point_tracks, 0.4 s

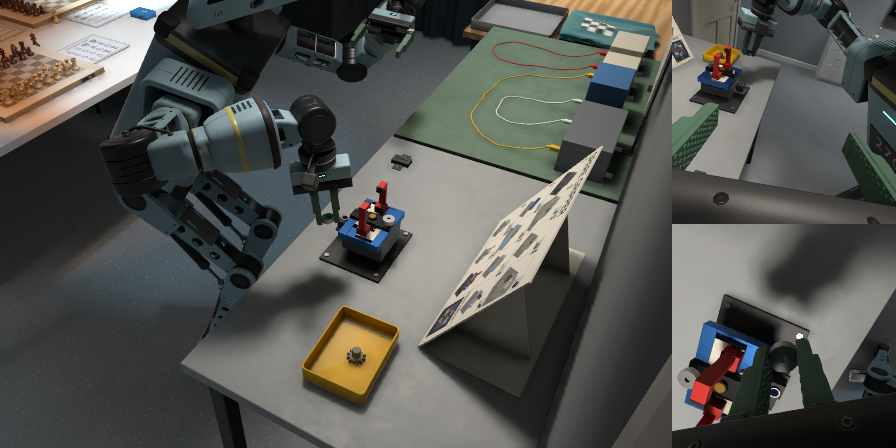R -16 -15 1128, 12 81 58, -99 14 0, 22. L 100 -439 1428, -44 73 -52, -90 -32 30, 110. Base. Camera 870, 0 -75 -66
0: (318.2, 162.1, 1.059)
1: (337.3, 214.0, 1.128)
2: (315.9, 217.1, 1.128)
10: (393.9, 19.0, 1.490)
11: (351.5, 39.8, 1.447)
12: (399.9, 51.6, 1.408)
base: (0.000, 0.000, 0.000)

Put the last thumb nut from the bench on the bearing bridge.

0: (337.6, 136.7, 1.058)
1: (346.4, 185.8, 1.143)
2: (336.2, 194.6, 1.122)
10: (393.9, 19.0, 1.490)
11: (351.6, 39.8, 1.447)
12: (399.9, 51.7, 1.408)
